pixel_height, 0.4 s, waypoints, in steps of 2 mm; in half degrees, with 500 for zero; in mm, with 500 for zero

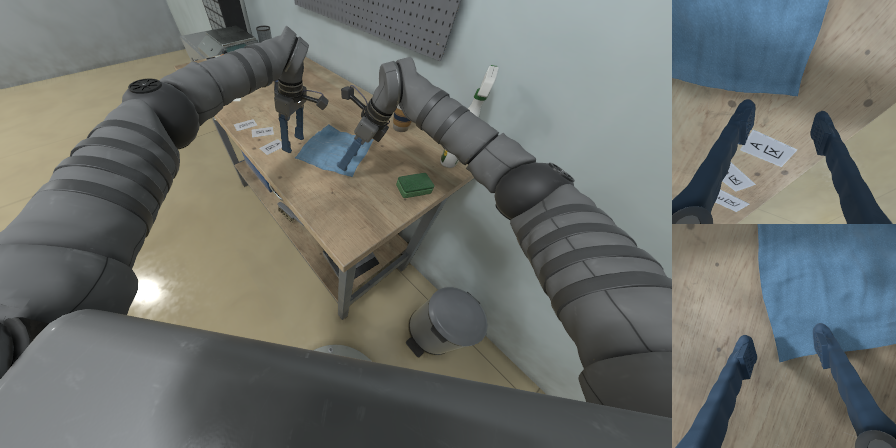R 38 451 570, -37 91 18, 43 0 90, 63. L -142 453 657, -12 99 6, -43 0 -90, 62. Camera 1416, 0 82 58, 100 0 0

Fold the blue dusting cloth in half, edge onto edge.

R350166462500498500465 L297149461500498500465
